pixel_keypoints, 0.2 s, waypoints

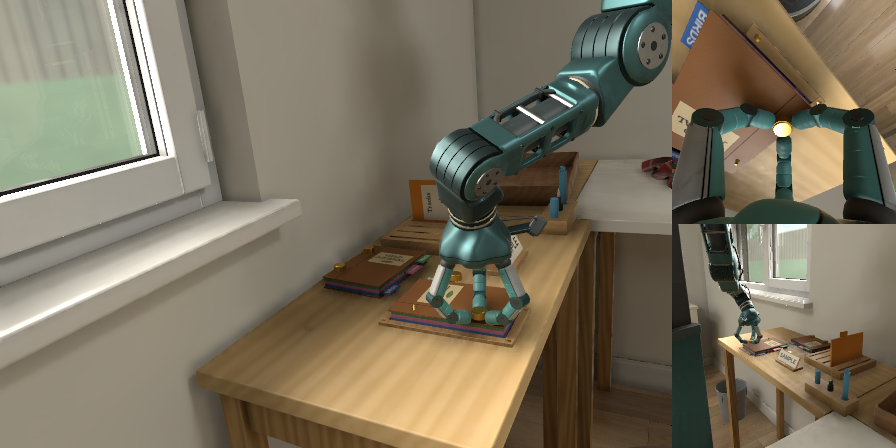R 197 132 712, 12 95 28, -29 30 -91, 23, tips 0 -20 136, 17 10 136, -17 10 136. Base. Camera 374, -12 -95 -28

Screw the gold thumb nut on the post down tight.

R637519500643636486639647514t500511492i485491488m515492489 B500500500
